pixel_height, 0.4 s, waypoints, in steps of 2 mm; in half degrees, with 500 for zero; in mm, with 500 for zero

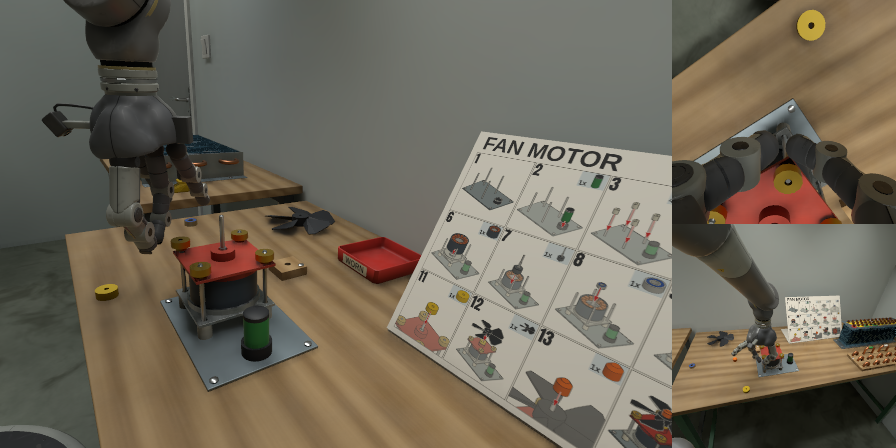R -236 192 479, 1 100 4, 0 -4 100, 5, tips 0 -16 175, 30 120 160, 0 12 178, -30 121 160. Camera 1111, 2 33 94, 100 -5 0

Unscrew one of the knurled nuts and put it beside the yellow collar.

R150225463500500500513t500491500i500504496m500512501r500504496
